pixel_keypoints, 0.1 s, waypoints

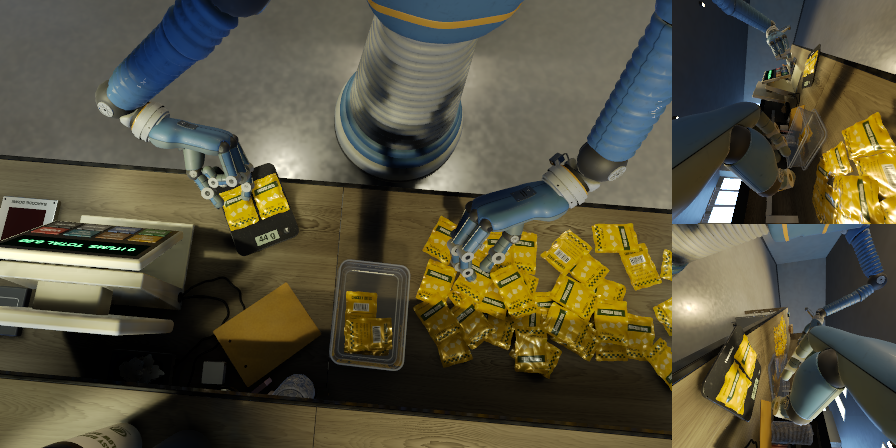R -251 -69 1038, 27 87 41, 96 -24 -14, 24, tips 26 40 198, 28 109 200, 11 70 120, -18 65 107. L 308 82 956, -19 84 51, 98 10 19, 30, tips 26 -47 198, 37 -102 200, 7 -103 200, -22 -104 194. Camera 1124, 0 -23 -97

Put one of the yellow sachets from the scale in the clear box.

R372384530383457530401446538t499500501i500500500m500501500r500500500 L650490515646563504621558509t500500500i500500500m500500500r500500500
